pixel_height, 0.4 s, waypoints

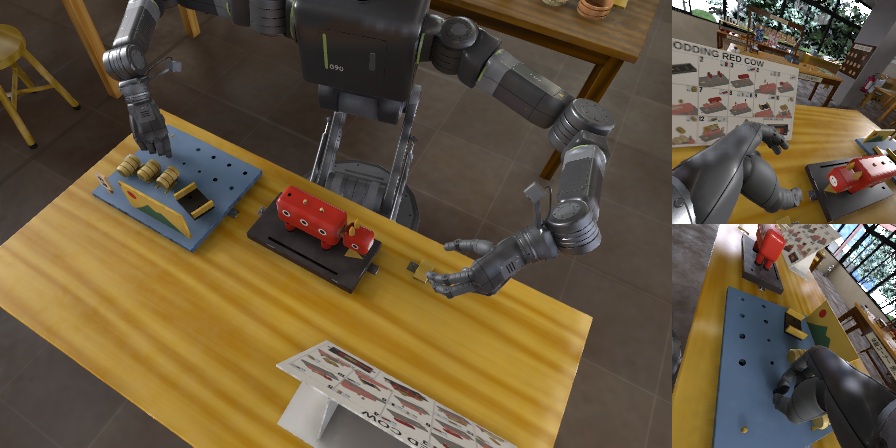R -414 883 799, -1 100 0, 41 0 -91, 0, tips 15 35 124, 17 58 125, 7 44 68, -10 40 60, -21 39 54. L 203 745 410, -69 61 40, 50 -1 87, 58, tips 15 -10 124, 24 -83 125, 6 -83 125, -10 -40 66, -22 -39 60. Base. Camera 900, 1 83 55, 100 -1 0

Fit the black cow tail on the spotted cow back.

R168142057500500500499t501513496i502488495m500500496r499502496l500501498 L442262155500501499500t500499500i500500500m500500500r500501499l500501500 B501500500
